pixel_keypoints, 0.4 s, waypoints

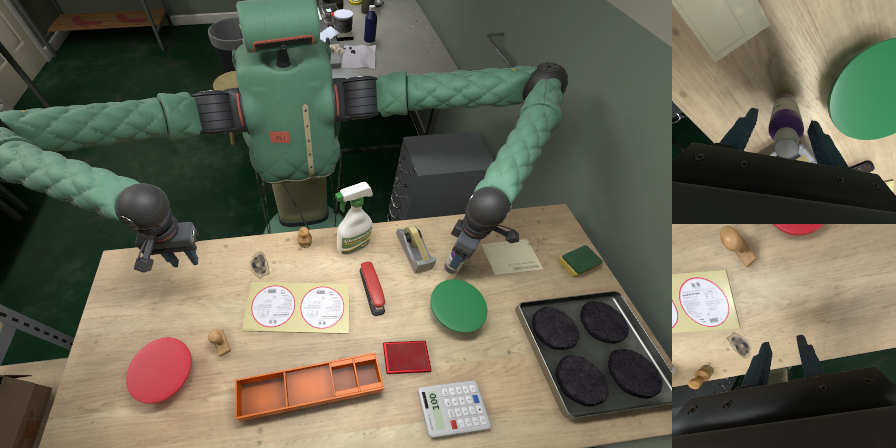R -365 88 796, 0 58 82, -99 11 -8, 36. L 342 82 910, 1 58 82, -57 68 -47, 70. Base. Camera 1771, 0 -58 -82

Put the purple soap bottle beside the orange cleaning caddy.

R328512500361552500337556500 L637506501619553510625534490 B500500500
